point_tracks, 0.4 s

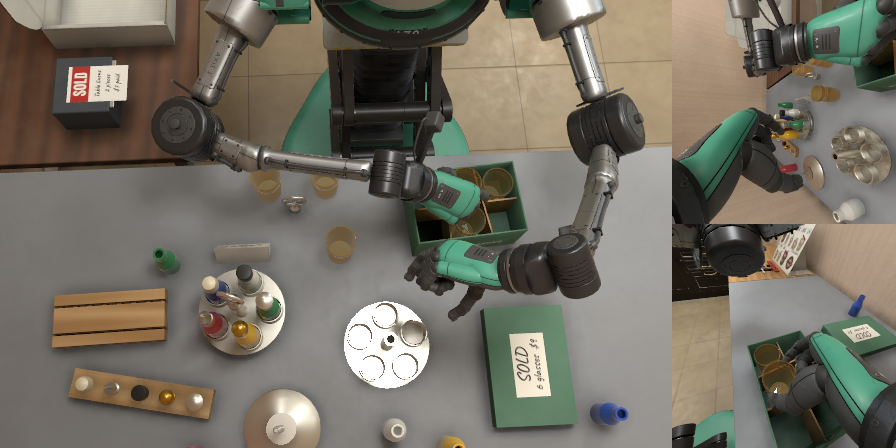R 230 -72 1132, 30 -20 93, 84 53 -15, 32, tips 15 13 125, 15 77 125, 6 45 63, -10 42 56, -22 42 51. L 143 102 940, -41 64 65, 74 65 -18, 46, tips 15 -5 125, 15 -89 126, 6 -43 74, -10 -40 66, -22 -39 59. Base. Camera 1182, 1 -28 -96
0: (456.6, 193.0, 1.020)
1: (452.0, 174.8, 1.136)
2: (477.6, 190.1, 1.128)
3: (0.015, 0.013, 0.125)
4: (0.015, 0.077, 0.125)
5: (0.006, 0.045, 0.063)
6: (-0.010, 0.042, 0.056)
7: (-0.022, 0.042, 0.051)
10: (477.2, 241.5, 0.862)
11: (449.5, 307.3, 0.934)
12: (415.0, 277.1, 0.946)
13: (0.015, -0.005, 0.125)
14: (0.015, -0.089, 0.126)
15: (0.006, -0.043, 0.074)
16: (-0.010, -0.040, 0.066)
17: (-0.022, -0.039, 0.059)
base: (0.000, 0.000, 0.000)

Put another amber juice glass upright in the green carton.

0: (453.4, 197.2, 1.042)
1: (452.8, 181.3, 1.157)
2: (470.7, 192.0, 1.151)
3: (0.016, 0.026, 0.123)
4: (0.016, 0.066, 0.124)
6: (-0.011, 0.043, 0.056)
7: (-0.021, 0.041, 0.051)
10: (477.2, 241.4, 0.861)
11: (449.5, 307.3, 0.934)
12: (415.0, 277.0, 0.946)
15: (0.006, -0.044, 0.074)
17: (-0.021, -0.040, 0.058)
